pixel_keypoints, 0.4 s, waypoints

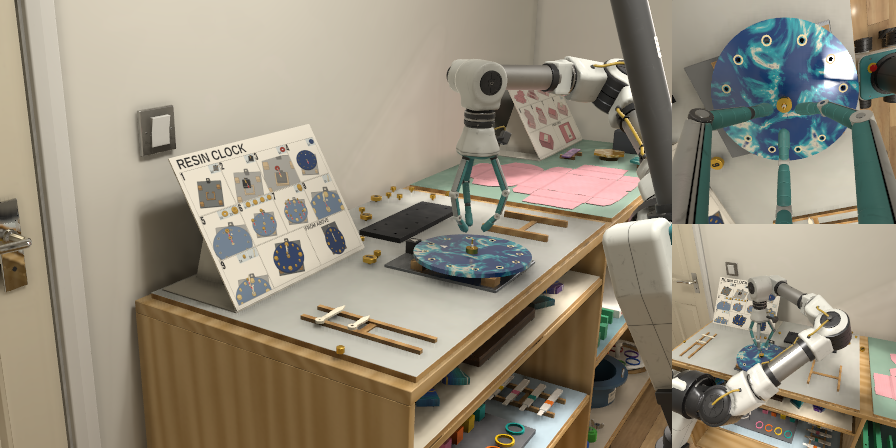R 279 1 1595, 0 95 30, 15 30 -94, 32, tips 0 -22 199, 20 12 199, -20 11 199. Base. Camera 1418, 0 -95 -30

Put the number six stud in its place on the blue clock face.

R581424511570503510588514512t500496500i503502500m497502500
